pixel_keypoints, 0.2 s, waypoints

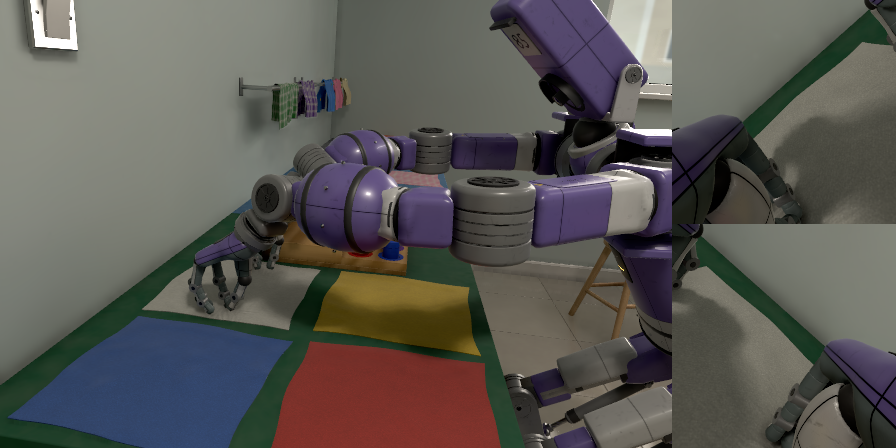R -155 76 983, -7 95 29, -100 -5 -7, 9, tips 15 23 125, 21 47 124, 4 48 125, -13 47 122. L -182 128 814, -7 95 30, 94 17 -31, 7, tips 15 -36 122, 20 -44 123, 4 -71 124, -13 -57 122. Base. Camera 385, 6 -95 -29

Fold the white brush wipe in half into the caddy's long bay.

R422469501426557501416557502t504535489i498486493m501493496r500500500 L388513500394617502384614499t503482493i499512495m500506499r500502500 B500500500
